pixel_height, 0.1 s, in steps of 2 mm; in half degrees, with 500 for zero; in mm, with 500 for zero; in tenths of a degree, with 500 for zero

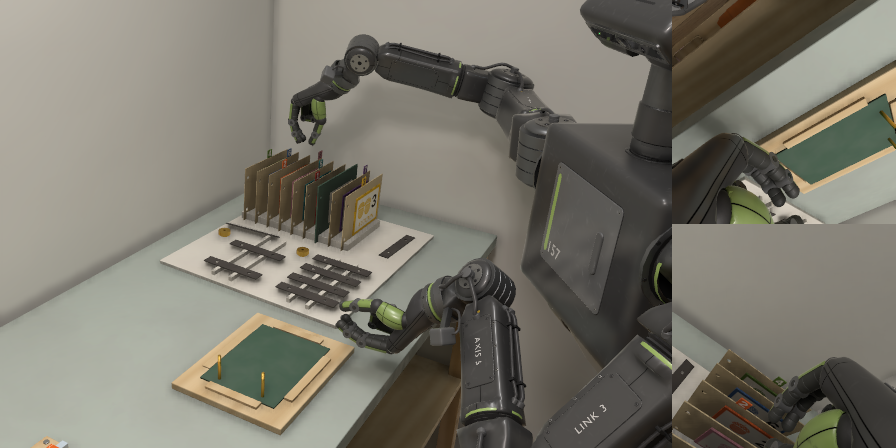R -33 479 1446, -3 100 1, -87 -3 48, 12, tips 15 33 124, 24 60 125, 6 61 125, -10 40 66, -21 39 60. L 55 576 905, -91 0 41, -5 -99 -11, 14, tips 15 -32 124, 23 -61 126, 6 -62 125, -10 -40 66, -21 -39 59. Base. Camera 1528, 3 42 90, 100 -7 0

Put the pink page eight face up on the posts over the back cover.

R306141520500500500501t500500500i500500500m500500500r500500500l501500500 L346320471500500500501t500500500i500501499m500500500r500500500l500500500 B500500500
